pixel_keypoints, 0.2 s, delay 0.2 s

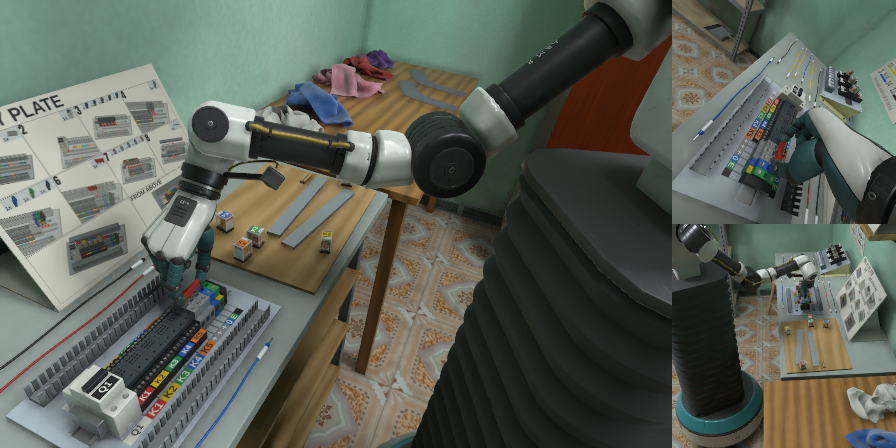R -215 91 629, -11 82 57, -38 49 -78, 18, tips 15 24 124, 15 70 125, 7 45 62, -10 42 56, -22 42 51. Base. Camera 1322, 11 -81 -57

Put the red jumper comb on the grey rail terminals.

R348503510360593500350607520t501517496i502484496m500500500r500500501l500500500 B500500500
